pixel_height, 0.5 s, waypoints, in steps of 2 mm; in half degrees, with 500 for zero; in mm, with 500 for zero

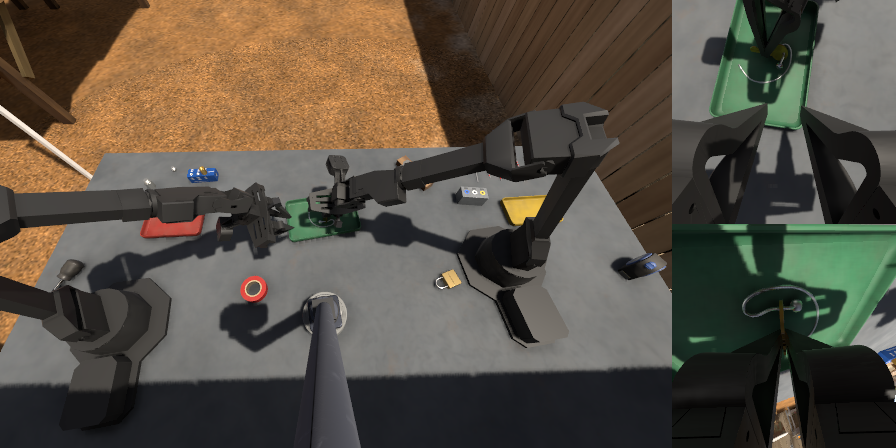R -34 626 373, -40 88 26, -91 -34 -25, 1. L -122 577 311, 53 82 20, 29 5 -96, 30. Camera 1509, 0 88 47, 100 0 0

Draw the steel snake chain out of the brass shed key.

R326213442492502528499 L295220464499499500500
